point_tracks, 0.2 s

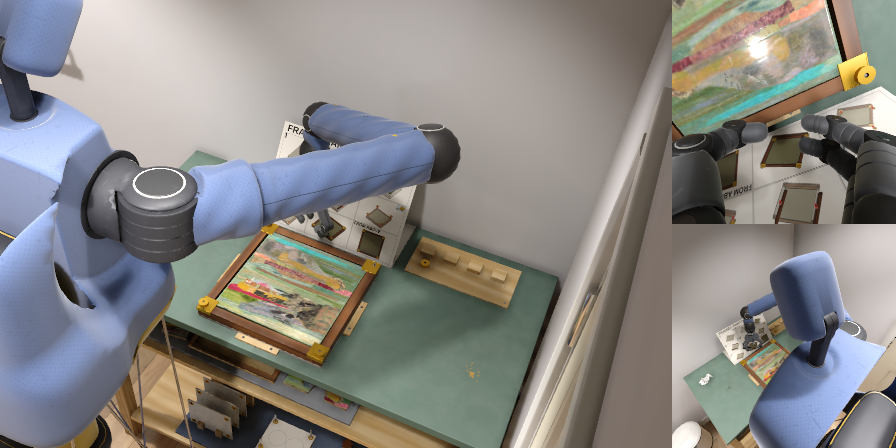R -67 3 2111, -5 71 70, -59 -59 56, 37, tips 0 -30 159, 15 29 160, -15 29 160. Base. Camera 1571, 5 -72 -70
0: (311.9, 192.3, 2.027)
1: (316.6, 230.3, 2.095)
2: (305.0, 218.3, 2.127)
3: (0.000, -0.030, 0.159)
4: (0.015, 0.029, 0.160)
5: (-0.015, 0.029, 0.160)
base: (0.000, 0.000, 0.000)

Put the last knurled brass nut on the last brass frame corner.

0: (332.6, 197.1, 2.014)
1: (338.1, 234.6, 2.084)
2: (323.4, 224.1, 2.111)
5: (-0.015, 0.029, 0.161)
